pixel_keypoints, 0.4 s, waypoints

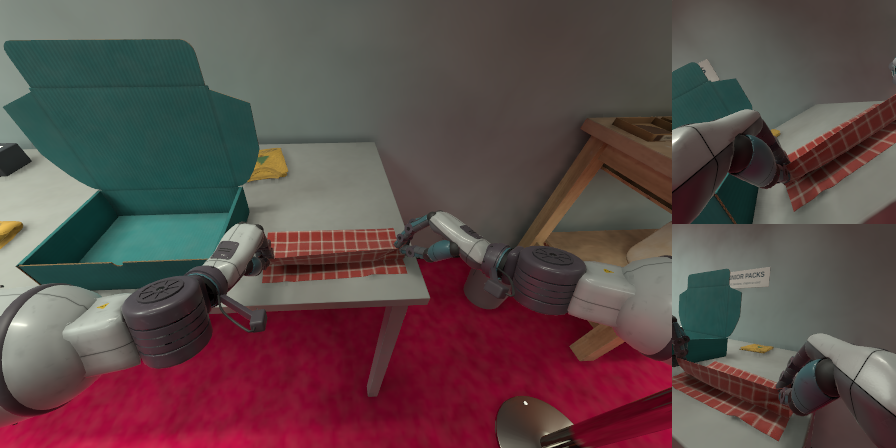R 154 52 590, -61 34 71, -19 -94 29, 0, tips 19 56 151, 29 67 154, 6 67 154. L -152 74 567, 12 30 95, -5 95 -29, 0, tips 18 -51 154, 27 -63 155, 6 -61 155. Base. Head -5 42. Camera 491, 0 -74 -67

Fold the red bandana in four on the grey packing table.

R614472508567514505565501507t506520491i500484493m501494496 L403492506428530499429516501t508468487i502519491m501510495 E499500
